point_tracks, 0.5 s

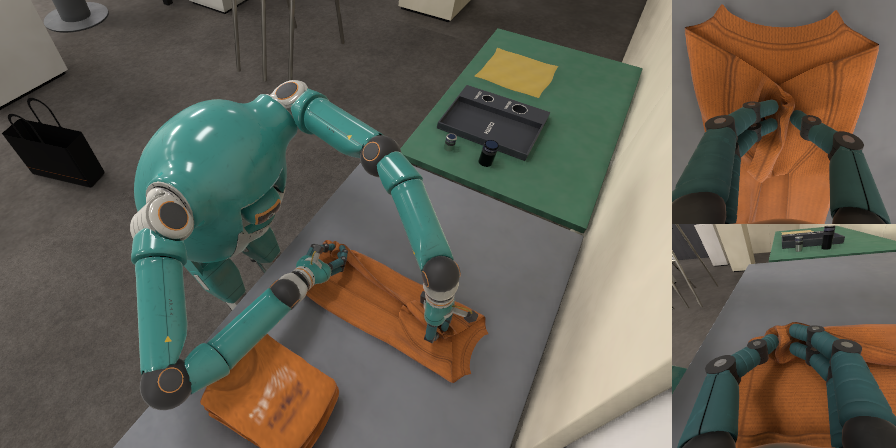R -1 71 1173, 50 -39 78, 84 43 -32, 11, tips 0 -15 145, 12 14 147, -12 14 146. L 243 252 1040, 15 65 75, -53 69 -50, 13, tips 0 15 145, 12 -14 146, -12 -15 146. Base. Camera 1000, 0 -63 -78
0: (310.4, 270.2, 1.080)
1: (329.6, 246.6, 1.179)
2: (339.4, 251.9, 1.168)
3: (0.000, -0.015, 0.145)
4: (0.012, 0.014, 0.147)
5: (-0.012, 0.014, 0.146)
10: (438.2, 302.7, 0.950)
11: (433.7, 334.0, 1.032)
12: (439.4, 323.0, 1.048)
13: (0.000, 0.015, 0.145)
14: (0.012, -0.014, 0.146)
15: (-0.012, -0.015, 0.146)
base: (0.000, 0.000, 0.000)

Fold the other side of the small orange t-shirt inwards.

0: (310.0, 270.7, 1.077)
1: (326.1, 245.7, 1.179)
2: (341.8, 253.9, 1.163)
3: (0.000, -0.025, 0.145)
4: (0.012, 0.024, 0.147)
5: (-0.012, 0.023, 0.147)
10: (435.9, 305.2, 0.947)
11: (429.7, 341.1, 1.021)
12: (438.8, 323.6, 1.048)
13: (0.000, 0.025, 0.146)
14: (0.012, -0.024, 0.146)
15: (-0.012, -0.024, 0.147)
